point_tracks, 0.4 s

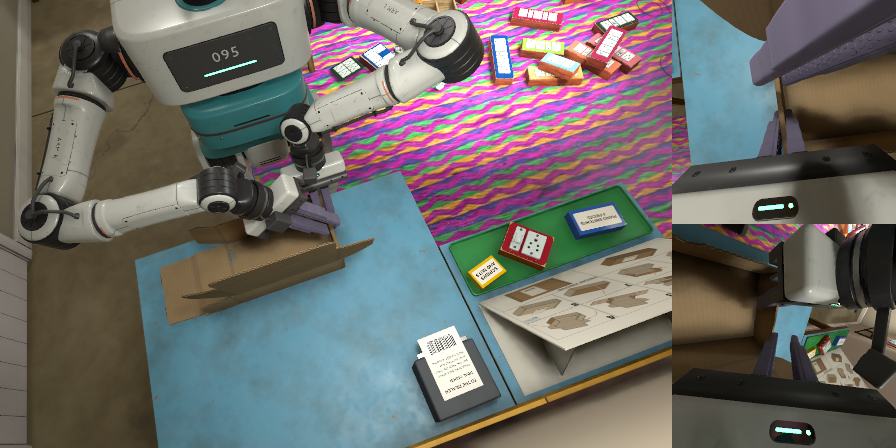R -16 1 888, 69 22 69, 66 -58 -48, 24. L -17 -1 989, 20 73 66, -95 32 -6, 8. Base. Camera 917, -9 -44 -89
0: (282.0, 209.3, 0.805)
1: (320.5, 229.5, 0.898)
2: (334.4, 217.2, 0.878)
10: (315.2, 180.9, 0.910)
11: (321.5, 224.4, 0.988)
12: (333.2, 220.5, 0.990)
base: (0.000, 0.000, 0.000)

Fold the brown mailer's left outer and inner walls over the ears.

0: (287.3, 213.8, 0.823)
1: (324.4, 233.2, 0.916)
2: (338.0, 221.0, 0.896)
10: (315.5, 181.7, 0.911)
11: (322.1, 224.8, 0.990)
12: (332.7, 221.3, 0.991)
